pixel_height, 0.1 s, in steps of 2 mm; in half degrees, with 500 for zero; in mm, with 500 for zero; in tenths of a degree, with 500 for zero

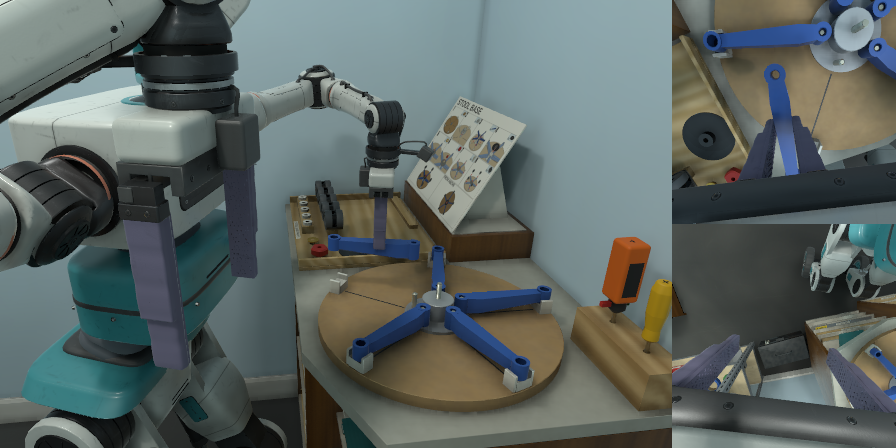R -104 227 368, 0 100 0, 22 0 98, 128. L 94 444 966, 0 100 1, -11 1 -99, 24. Base. Camera 1350, 0 39 92, 100 0 0

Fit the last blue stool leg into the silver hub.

R212301561500500500500 L380250450499526500476 B500500500
